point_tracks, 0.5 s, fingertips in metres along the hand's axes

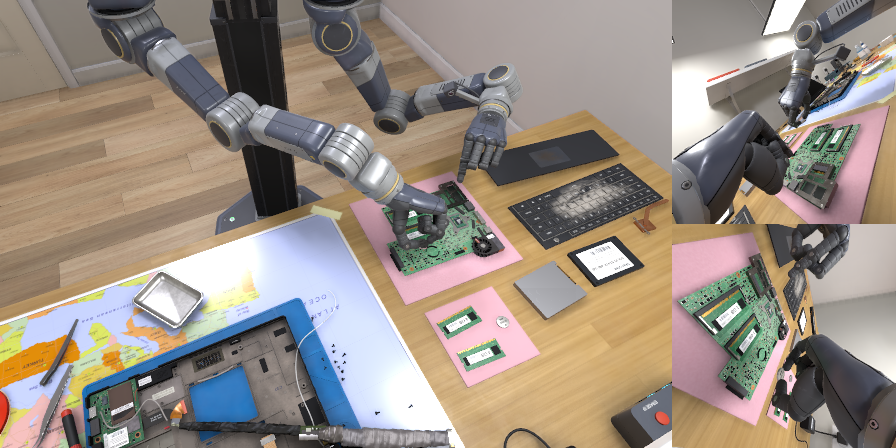R 161 43 748, 21 92 33, 93 -29 21, 7, tips 18 31 107, 18 61 108, 6 46 62, -10 44 55, -22 43 50. L 253 -94 830, -27 94 22, 31 -13 94, 0, tips 21 -44 80, 17 -46 124, 6 -43 74, -10 -40 66, -23 -39 60. Camera 678, 0 -61 -79
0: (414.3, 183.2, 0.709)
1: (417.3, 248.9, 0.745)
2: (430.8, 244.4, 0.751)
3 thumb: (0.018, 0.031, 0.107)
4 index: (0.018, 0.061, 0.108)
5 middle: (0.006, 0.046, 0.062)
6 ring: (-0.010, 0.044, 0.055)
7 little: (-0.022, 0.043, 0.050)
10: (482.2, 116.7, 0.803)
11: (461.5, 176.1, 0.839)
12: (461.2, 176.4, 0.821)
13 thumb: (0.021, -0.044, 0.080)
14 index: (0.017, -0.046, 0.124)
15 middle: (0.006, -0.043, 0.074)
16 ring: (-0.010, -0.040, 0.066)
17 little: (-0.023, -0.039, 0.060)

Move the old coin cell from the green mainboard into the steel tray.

0: (415.1, 183.7, 0.710)
1: (419.9, 248.7, 0.746)
2: (429.8, 245.4, 0.751)
3 thumb: (0.018, 0.040, 0.102)
4 index: (0.020, 0.052, 0.103)
6 ring: (-0.010, 0.043, 0.056)
10: (482.9, 117.5, 0.803)
11: (462.0, 176.8, 0.840)
12: (461.8, 177.1, 0.821)
14 index: (0.017, -0.048, 0.125)
15 middle: (0.006, -0.044, 0.075)
17 little: (-0.022, -0.038, 0.060)
